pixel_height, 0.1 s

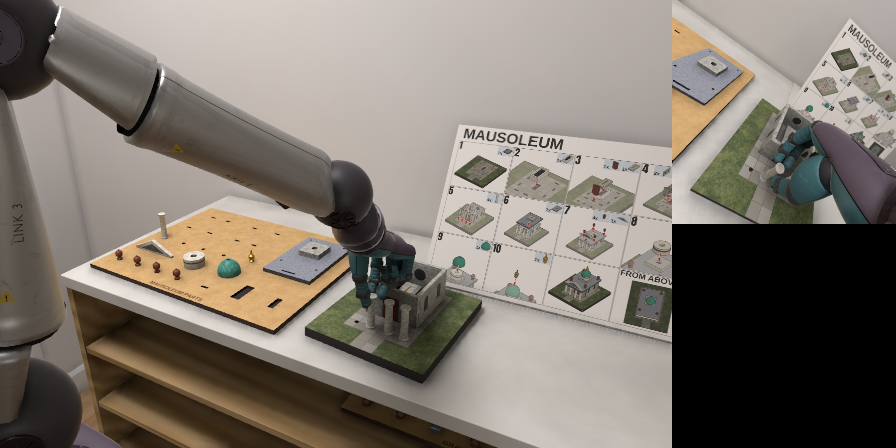R 54 406 680, -1 100 7, 56 -5 83, 16, tips 15 31 125, 24 62 126, 6 62 125, -10 41 65, -22 40 58. Base. Camera 486, 0 40 92, 100 0 0

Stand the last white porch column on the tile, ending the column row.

R360272108500500500501t500500500i500501500m500500500r500499501l500500501 B500500500
